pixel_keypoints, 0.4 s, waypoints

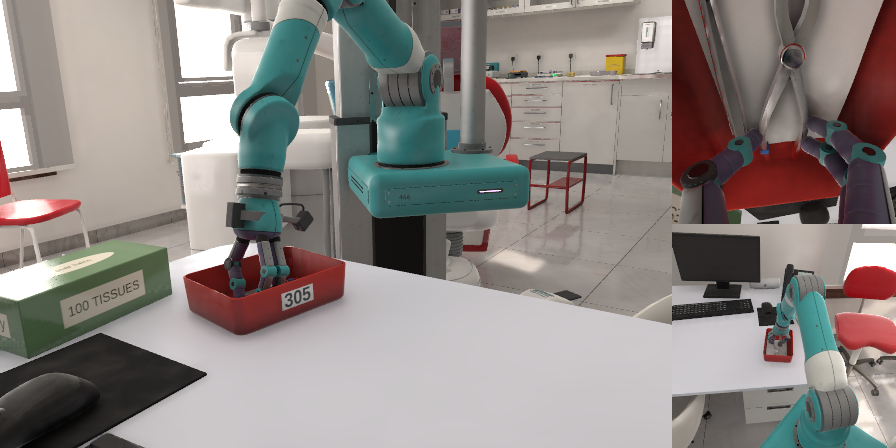R -108 92 754, -7 100 -2, 72 4 -69, 33, tips 0 -25 122, 10 25 123, -10 20 122. Camera 293, -4 -97 -25

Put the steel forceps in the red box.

R422469501406605494424611508t500511497i500489497m500492498
